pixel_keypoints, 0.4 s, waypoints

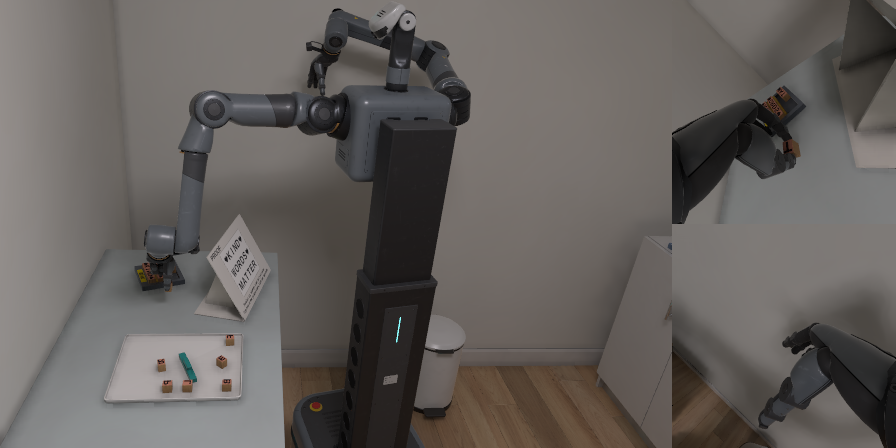R -64 -473 1964, -8 90 42, -32 -43 85, 96, tips 17 -13 122, 29 106 123, 6 107 125, -18 107 121. L -484 168 1612, -8 90 43, 34 42 -84, 7, tips 17 -30 123, 25 -63 124, 6 -45 63, -14 -43 57. Base. Camera 959, 8 -90 -42

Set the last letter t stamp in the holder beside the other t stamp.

R483243500 L333504567332559568336554563t502492498i499509497m500500500r500500500 B500500500
